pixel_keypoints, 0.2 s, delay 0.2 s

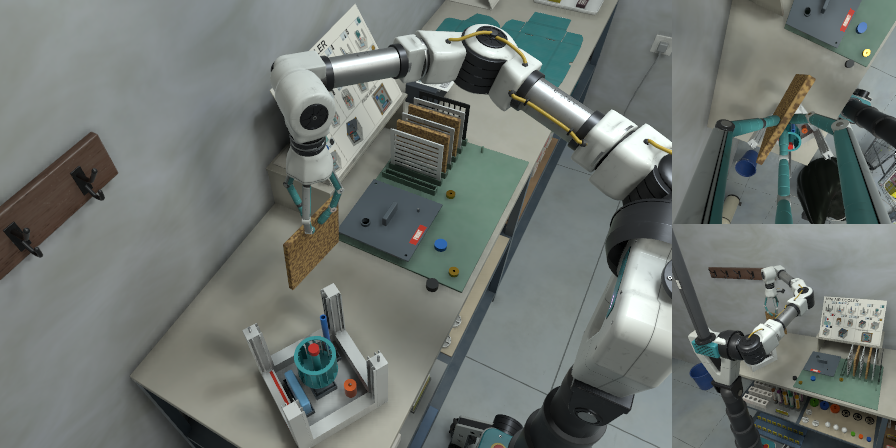R -45 -4 1084, 1 63 77, 79 47 -39, 17, tips 0 -13 200, 14 7 200, -13 7 200. Base. Camera 1217, -7 -63 -78

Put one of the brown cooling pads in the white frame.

R445485436446542441451554443t500508498i500494499m501494499 B500500500
